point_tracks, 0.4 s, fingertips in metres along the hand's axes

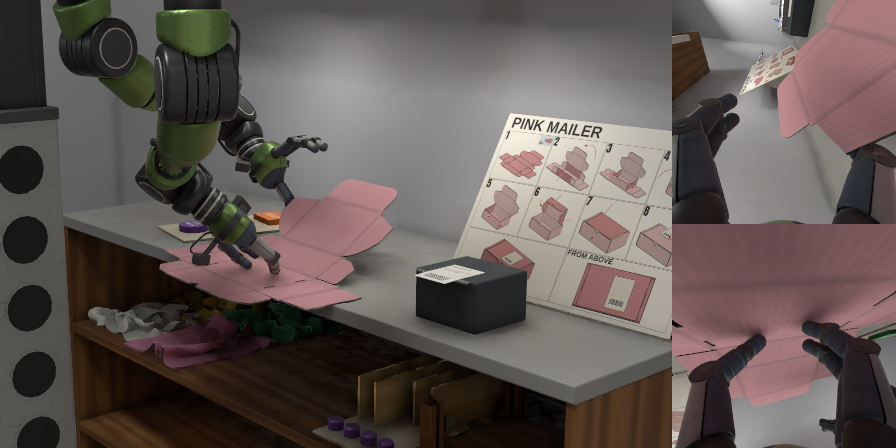R -126 64 1829, 40 55 73, -75 -27 61, 39, tips 0 -29 145, 12 28 146, -12 28 147. L -41 -84 1993, 75 24 -61, -8 96 28, 102, tips 0 61 145, 12 -58 147, -12 -58 147. Base. Camera 476, 0 -98 -21
0: (226.6, 221.5, 1.741)
1: (272.5, 266.4, 1.811)
2: (247.7, 256.0, 1.847)
3 thumb: (0.000, -0.029, 0.145)
4 index: (0.012, 0.028, 0.146)
5 middle: (-0.012, 0.028, 0.147)
10: (266.2, 163.3, 2.067)
11: (310.4, 209.1, 2.011)
12: (315.4, 144.7, 1.976)
13 thumb: (0.000, 0.061, 0.145)
14 index: (0.012, -0.058, 0.147)
15 middle: (-0.012, -0.058, 0.147)
base: (0.000, 0.000, 0.000)

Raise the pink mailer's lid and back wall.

0: (227.6, 225.7, 1.742)
1: (273.1, 270.9, 1.812)
2: (247.9, 260.1, 1.849)
3 thumb: (0.000, -0.030, 0.146)
4 index: (0.012, 0.029, 0.147)
5 middle: (-0.012, 0.029, 0.147)
10: (243.9, 131.4, 2.023)
11: (281.3, 177.3, 1.953)
12: (284.7, 112.2, 1.919)
13 thumb: (0.000, 0.057, 0.145)
